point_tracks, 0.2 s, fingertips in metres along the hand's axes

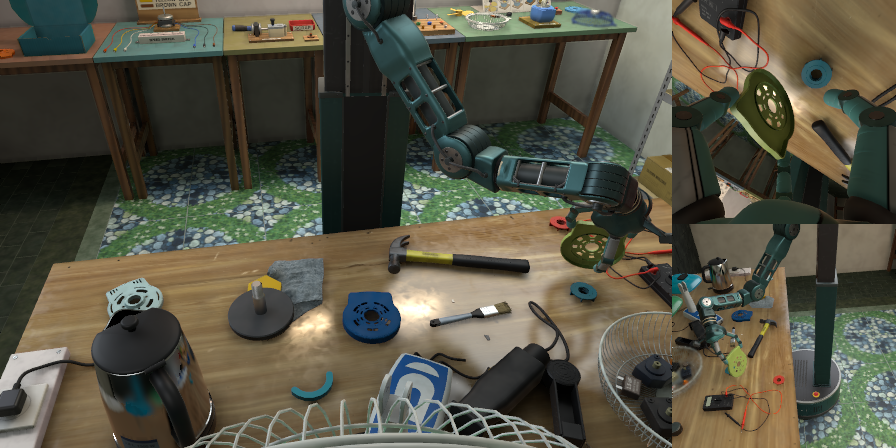R 544 35 1026, 13 52 85, -97 26 -1, 109, tips 0 -65 152, 52 30 152, -56 32 152. Base. Camera 766, 0 -81 -59
0: (620.0, 208.6, 0.924)
1: (629.9, 232.1, 1.026)
2: (569.3, 248.4, 1.025)
3 thumb: (0.000, -0.065, 0.152)
4 index: (0.052, 0.030, 0.152)
5 middle: (-0.056, 0.032, 0.152)
base: (0.000, 0.000, 0.000)

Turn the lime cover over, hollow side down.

0: (619.0, 211.9, 0.924)
1: (630.0, 232.7, 1.026)
2: (569.6, 248.1, 1.031)
3 thumb: (0.000, -0.063, 0.152)
4 index: (0.051, 0.030, 0.152)
5 middle: (-0.053, 0.031, 0.152)
